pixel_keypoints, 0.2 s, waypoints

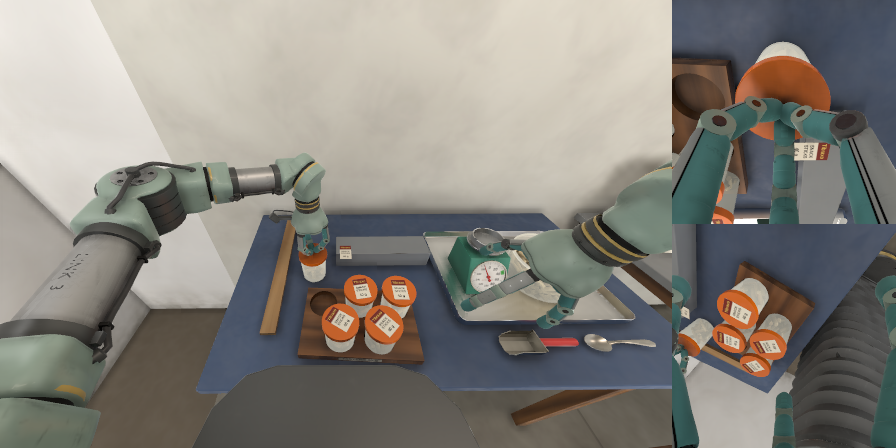R 291 117 397, -22 59 78, -13 77 -62, 142, tips 0 -83 146, 71 41 147, -71 41 146. L -69 71 649, 0 76 65, -50 -56 66, 0, tips 0 4 144, 8 -4 146, -8 -4 146. Base. Head 0 40. Camera 1368, 0 -76 -65

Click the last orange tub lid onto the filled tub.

Rt500500500i500500500m500500500 L472491508t500498499i494503497m506503497 B500500500 E500500
